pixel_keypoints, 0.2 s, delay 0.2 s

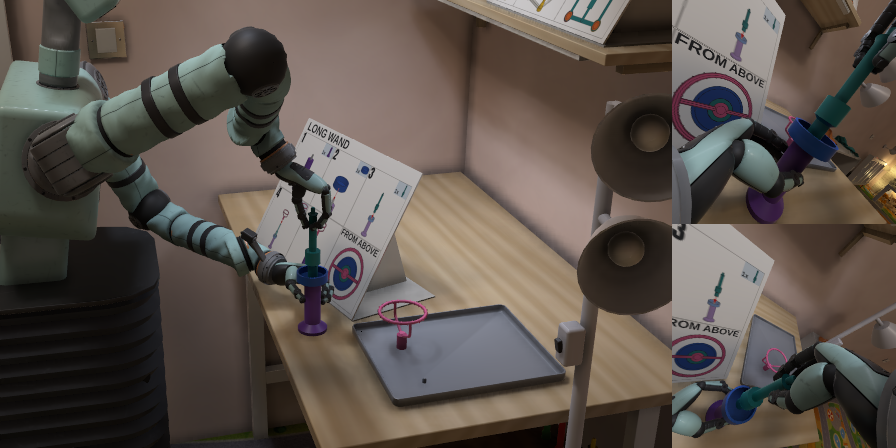R -42 -2 1555, 1 92 39, 96 11 -26, 6, tips 11 29 104, 19 52 105, 3 44 103. L -42 131 1616, 23 53 -82, -97 9 -22, 23, tips 12 -21 104, 17 -56 105, 3 -56 105. Base. Camera 1555, 0 -92 -39

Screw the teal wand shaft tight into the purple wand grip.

R474399501465496501485499499t501493500i499506500m500512501 L463553501468611502483608500t503456475i499531484m501518491 B500500500
